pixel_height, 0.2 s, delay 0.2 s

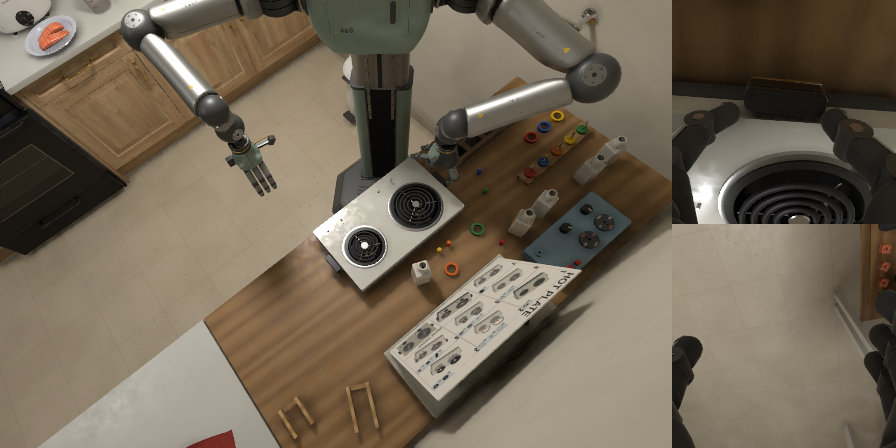R -384 1021 632, 0 100 0, 52 0 -86, 115, tips 0 -67 145, 23 66 147, 0 66 147, -23 66 147. L 187 1116 642, 0 100 0, 62 0 -78, 55, tips 0 35 145, 23 -103 128, 0 -38 147, -23 -103 128. Base. Camera 1204, -12 91 40, 99 13 0

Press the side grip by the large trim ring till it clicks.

R257173183500500500501t500500500i500499500m500501500r500499500 L439173088500500500446t500471498i500501500m500527498r500501500 B500500500
